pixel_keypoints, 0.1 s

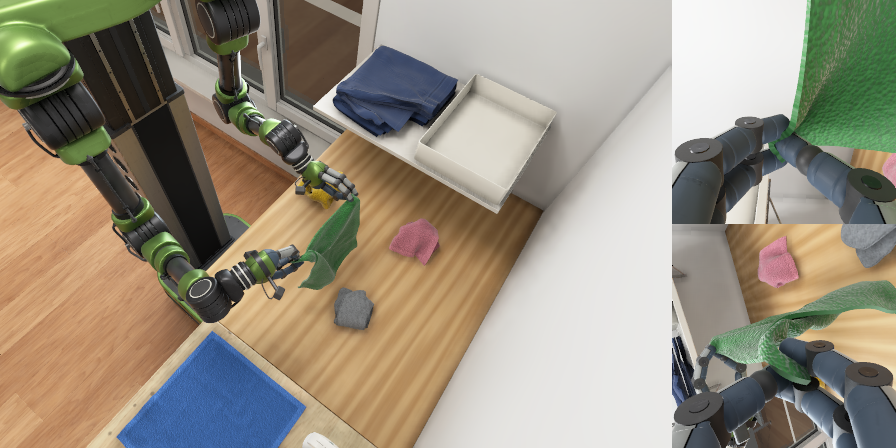R -96 82 1038, 61 -12 78, -49 72 49, 0, tips 0 2 142, 12 6 148, -12 -5 143. L 38 -76 1143, 82 52 -23, -7 50 87, 0, tips 0 3 144, 12 -4 147, -12 -3 146. Base. Camera 1241, 5 -52 -85

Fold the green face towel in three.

R423563500463543498457555502t500522484i500473484m500483489 L477423500513460503513452497t500471479i500525485m500524486 B500500500
